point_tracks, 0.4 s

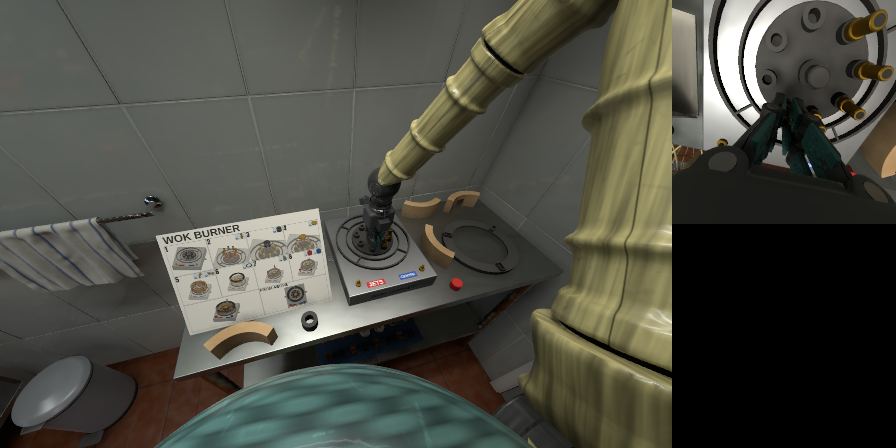R 127 57 754, 0 72 69, 97 -18 19, 8. Base. Camera 679, 0 -72 -69
0: (377.5, 213.1, 0.671)
1: (368.9, 240.8, 0.752)
2: (376.5, 239.2, 0.757)
base: (0.000, 0.000, 0.000)

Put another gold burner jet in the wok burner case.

0: (377.4, 212.9, 0.671)
1: (366.7, 241.0, 0.750)
2: (378.6, 238.6, 0.758)
